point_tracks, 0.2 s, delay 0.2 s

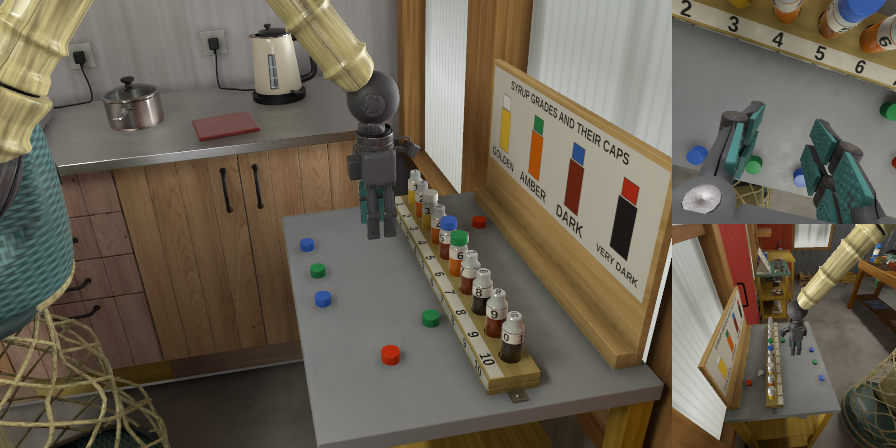R 77 -6 1080, 7 87 48, 16 47 -87, 50. Base. Camera 1497, -7 -87 -49
0: (374.5, 159.3, 1.022)
1: (372.9, 211.2, 1.110)
2: (381.3, 229.0, 1.049)
base: (0.000, 0.000, 0.000)

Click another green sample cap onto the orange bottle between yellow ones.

0: (326.1, 178.8, 1.043)
1: (327.9, 228.3, 1.131)
2: (333.6, 246.8, 1.070)
